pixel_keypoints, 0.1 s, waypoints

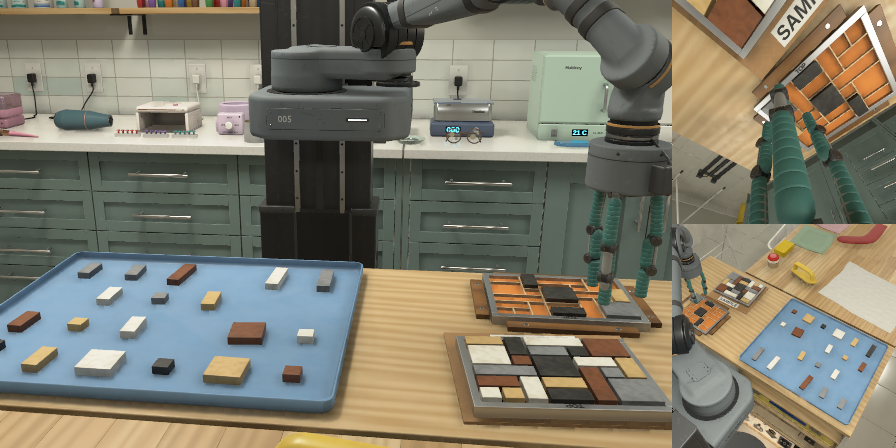R 379 85 905, 0 96 29, -99 -3 13, 58. Base. Camera 406, 0 -95 -30

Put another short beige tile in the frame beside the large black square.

R720445482737577484687573482 B500500500
